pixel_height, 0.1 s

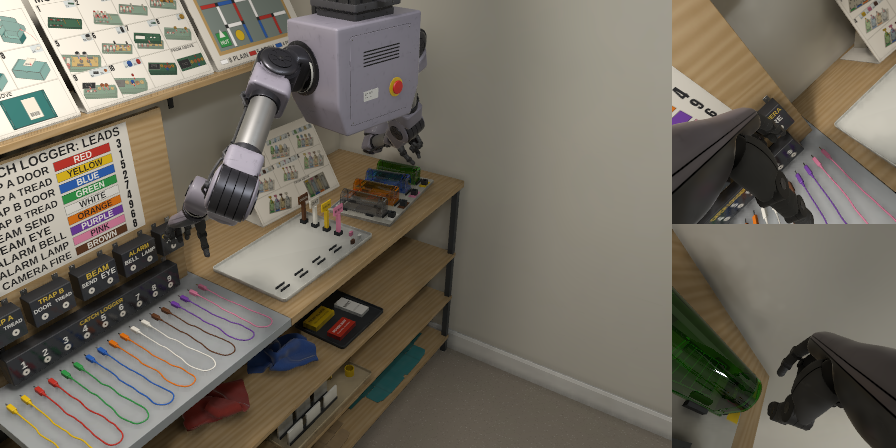R 287 941 2206, 54 82 -20, 60 -21 77, 22, tips 15 21 124, 23 72 125, 5 44 74, -11 40 66, -27 38 60. L -403 856 1441, 0 100 0, 69 0 -73, 96, tips 15 12 123, 26 -105 124, 5 -106 125, -16 -106 122, -40 -102 103. Base. Camera 1060, -1 49 87, 100 2 0

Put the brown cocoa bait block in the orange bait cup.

R411158129484478504501t500500500i499500500m500500500r500500500l500500500 L194244204500500500500 B500500500
